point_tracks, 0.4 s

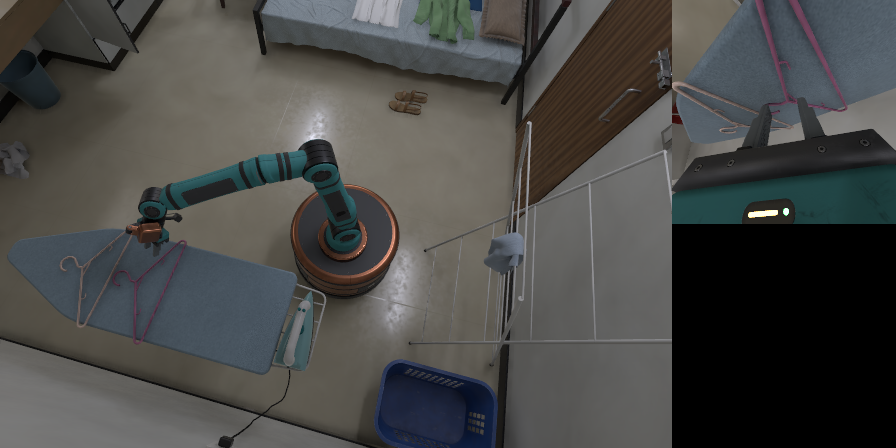R -671 92 1303, -35 71 60, 77 59 -24, 37. Camera 2223, 2 -40 -92
0: (152.3, 224.8, 1.231)
1: (145.8, 243.5, 1.310)
2: (156.0, 253.0, 1.296)

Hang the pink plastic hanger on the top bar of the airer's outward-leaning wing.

0: (151.7, 228.7, 1.241)
1: (145.2, 247.0, 1.321)
2: (155.3, 256.5, 1.307)
